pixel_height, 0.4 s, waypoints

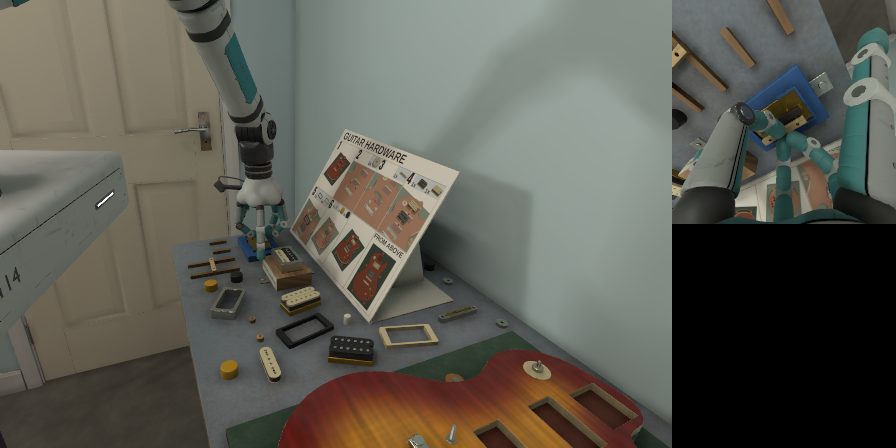R -154 394 839, 4 100 2, 90 -4 43, 6, tips 0 -12 133, 107 -35 135, 6 9 134, -7 9 133, -103 -34 137. Camera 428, 2 39 92, 100 -4 0

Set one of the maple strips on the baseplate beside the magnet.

R259233040500500502494t500503498i500500500m497497498r502499498l500501501
